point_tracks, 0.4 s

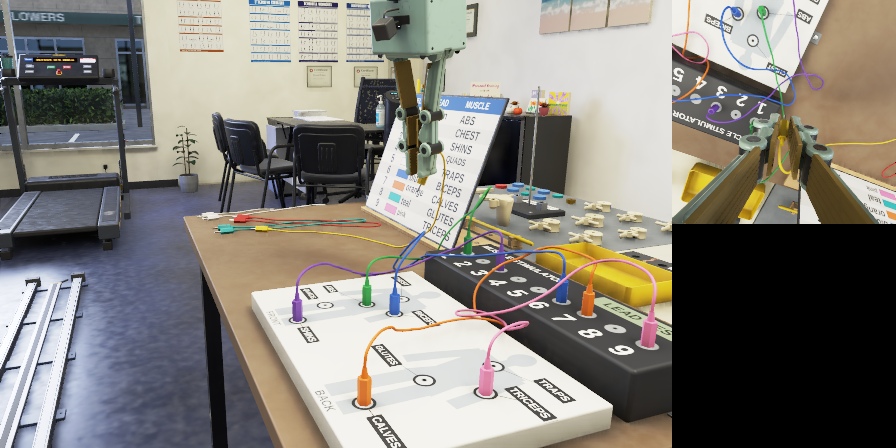R 133 -99 879, 8 93 36, -60 -24 76, 12. Base. Camera 1117, 0 -97 -25
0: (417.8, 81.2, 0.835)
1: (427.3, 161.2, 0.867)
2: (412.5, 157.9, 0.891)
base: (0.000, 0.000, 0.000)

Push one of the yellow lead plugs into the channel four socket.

0: (455.9, 91.2, 0.747)
1: (476.5, 171.4, 0.797)
2: (465.3, 169.3, 0.812)
